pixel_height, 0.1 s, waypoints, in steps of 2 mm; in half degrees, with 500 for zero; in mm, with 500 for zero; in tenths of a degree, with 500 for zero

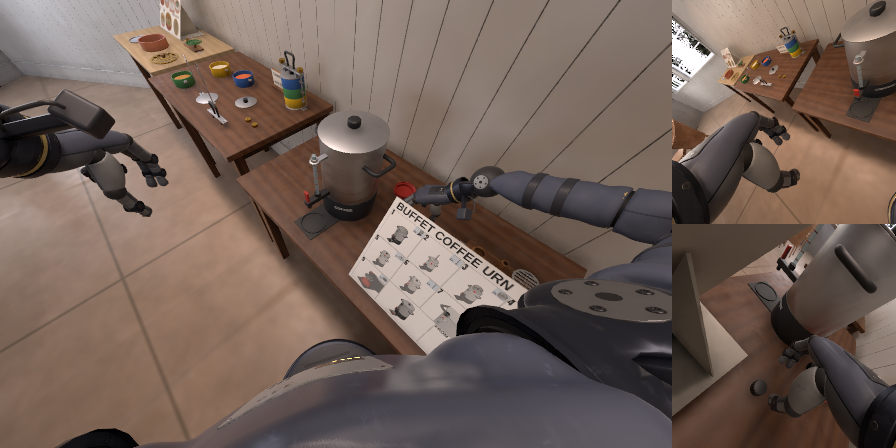R 260 575 418, 0 100 -1, -86 0 52, 50, tips 15 14 124, 23 79 125, 6 79 125, -10 40 66, -22 39 60. L -296 266 240, 0 100 0, 17 0 -99, 47, tips 15 -16 125, 24 -78 126, 6 -78 126, -10 -40 66, -21 -39 59. Base. Camera 1429, 0 83 56, 100 0 0

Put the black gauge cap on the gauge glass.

R412225399501499500501t500500500i500500500m500500500r500500499l501501500 L148192581500500500501t500499500i500500500m500500500r500500500l500500500 B500500499
